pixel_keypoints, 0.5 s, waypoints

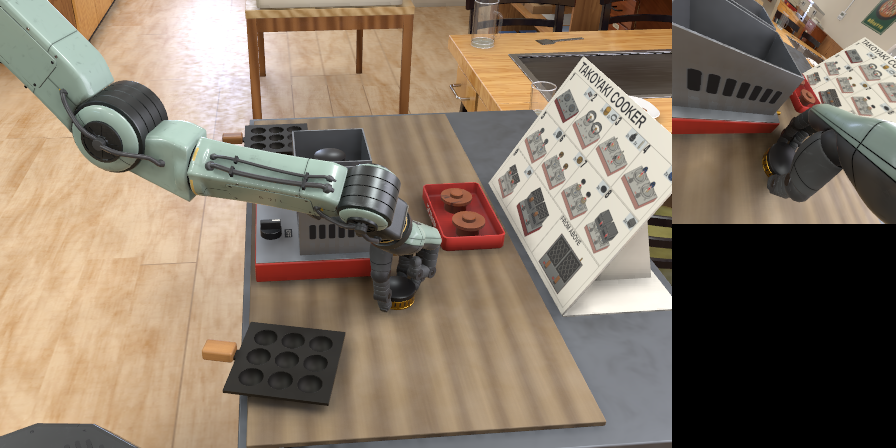R 95 102 1136, 0 85 53, 57 -44 70, 48, tips 19 22 149, 31 89 150, 8 89 150, -13 49 71. Camera 719, 0 -85 -53

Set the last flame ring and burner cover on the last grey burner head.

R564463479551576485570552476t503532492i498483496m500484495r499502497
